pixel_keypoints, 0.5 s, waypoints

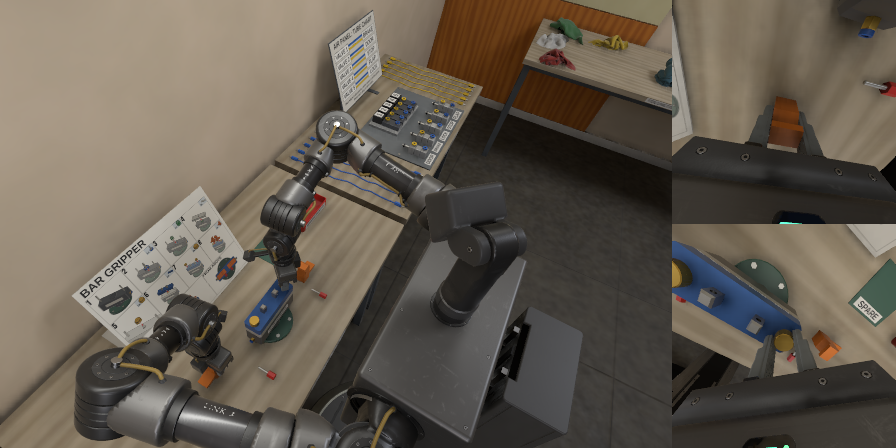R -149 163 1094, -9 64 76, -33 -74 58, 25. L -320 376 1023, -9 64 76, 88 41 -24, 30. Base. Camera 1886, 9 -64 -76

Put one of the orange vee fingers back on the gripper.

R446548499448597495446572503 L371684500385717501372705499 B500500500
